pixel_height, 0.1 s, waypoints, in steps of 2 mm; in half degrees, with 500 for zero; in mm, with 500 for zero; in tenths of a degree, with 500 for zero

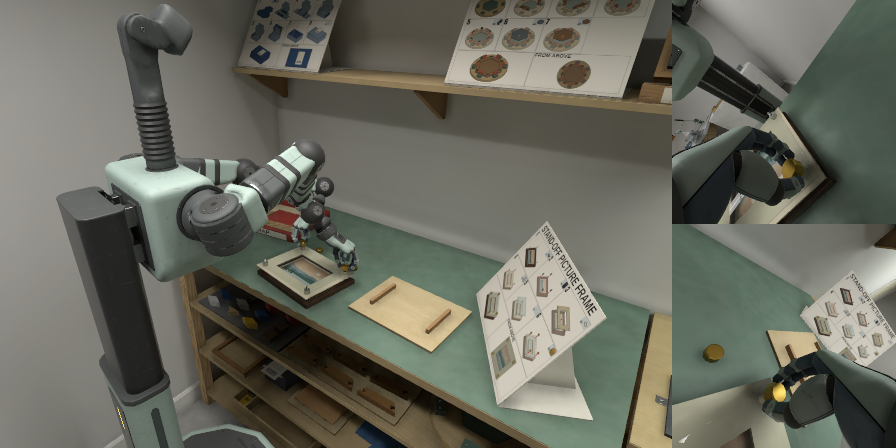R 24 688 1129, 0 100 1, 97 0 -26, 21, tips 13 23 104, 20 56 106, 5 57 107, -9 36 47. L -120 687 1290, 0 100 0, 69 0 72, 21, tips 12 -24 104, 20 -57 105, 5 -58 105, -9 -36 47. Base. Camera 1617, 0 43 90, 100 1 0

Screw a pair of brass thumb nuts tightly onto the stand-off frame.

R344264465500494500501t500499500i500499500m500501499r500500500 L302240465500494500501t500500500i500500500m500500500r500501501 B500500500
